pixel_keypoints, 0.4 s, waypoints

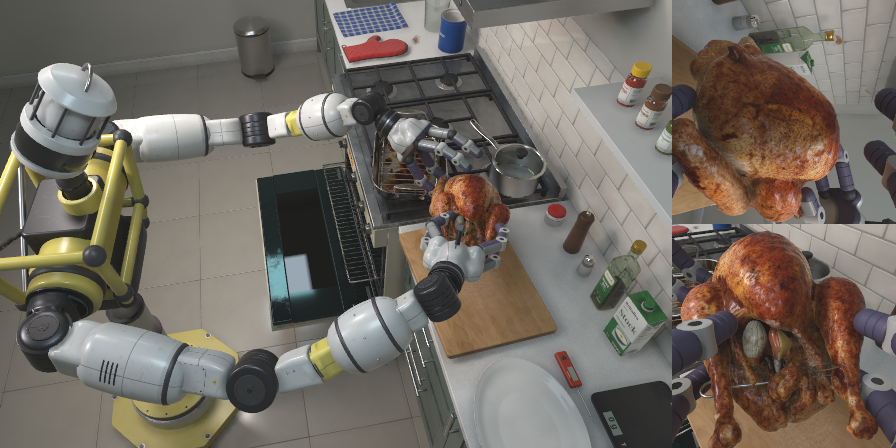R 367 18 1489, 41 -44 80, 91 25 -32, 109, tips 30 -56 234, 29 79 234, -29 65 235, -29 -83 234. L 361 -145 1594, 77 62 -14, 14 -38 -92, 170, tips 29 99 234, 29 -96 235, -29 -100 234, -29 99 235. Camera 2351, -3 -63 -77

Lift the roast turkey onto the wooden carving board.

R626578493612537496661554491t500494501i500496501m500493500r500505502 L595425485638441487617480479t500500501i500511501m500538503r500500500
